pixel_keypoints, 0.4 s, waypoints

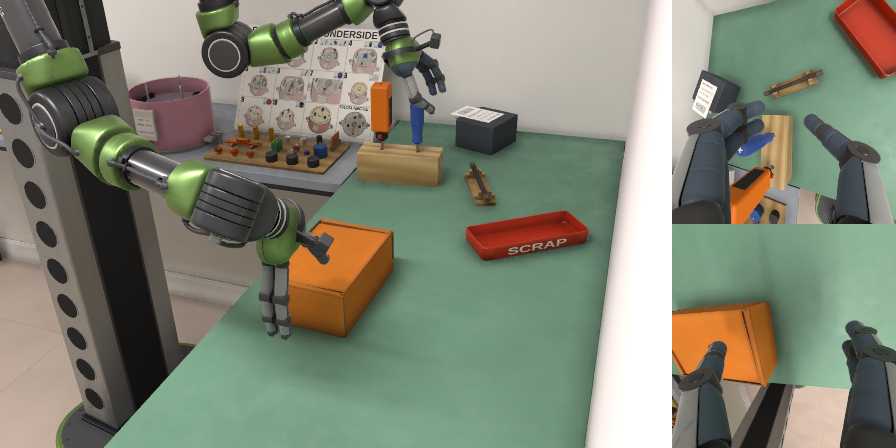R -51 98 1019, 22 75 62, -41 65 -64, 126, tips 0 -75 146, 12 74 147, -12 74 147. L 200 -263 1424, 57 63 52, -31 76 -58, 43, tips 0 31 146, 12 -29 147, -12 -30 147. Base. Camera 696, -5 -88 -48

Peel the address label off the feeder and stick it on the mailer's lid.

R442507501485548500442652501t500500500i500500500m500500500 L580214554613279556622255536t500488498i500509499m500509499 B500500500
